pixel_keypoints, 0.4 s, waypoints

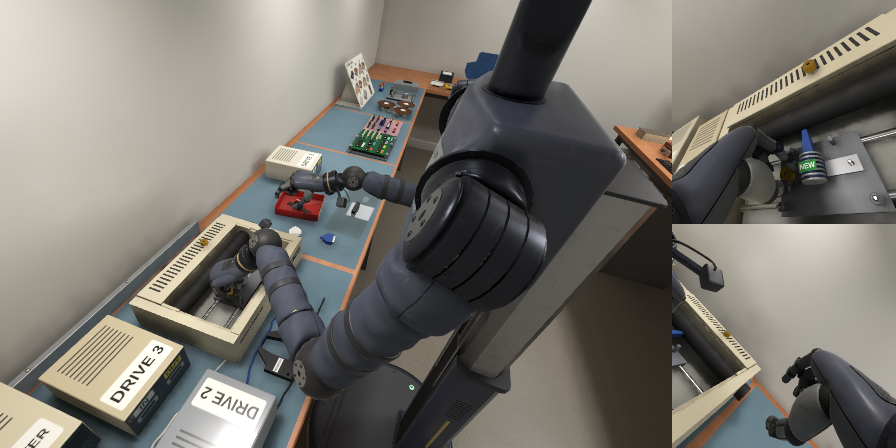R -153 -73 985, -64 52 57, -77 -48 -43, 32, tips 15 15 124, 15 79 125, 6 43 74, -10 41 66, -21 39 59. L -282 178 849, -10 77 64, 100 7 6, 0, tips 4 -33 125, 27 -52 126, 7 -45 69, -10 -41 63, -22 -41 56. Base. Camera 764, 10 -77 -63

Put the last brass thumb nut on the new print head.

R473429500458471502442456498t500500500m500500499r500500500l500500500 L388552499400598500388597499t506507500i494490500m500500499r500500500l500500500 B500500500
